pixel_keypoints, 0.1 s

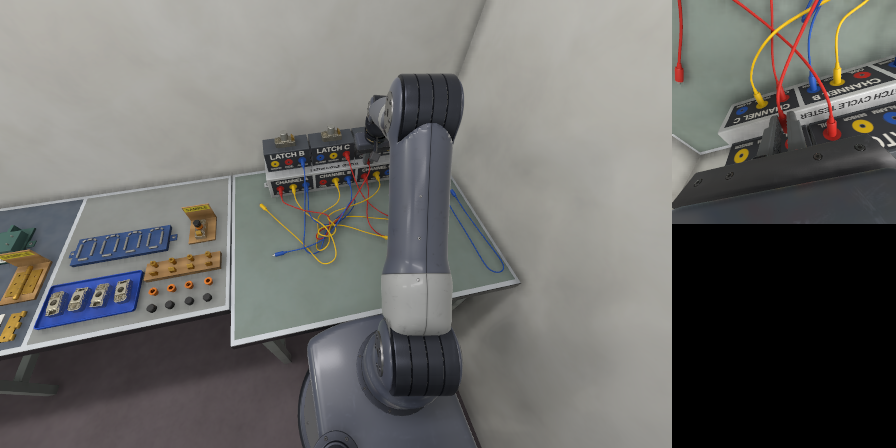R 109 -216 905, -6 36 93, -98 17 -12, 11. Base. Camera 753, 0 -57 -82

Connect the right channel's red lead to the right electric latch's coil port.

R538367502533401502527402503 B500500500
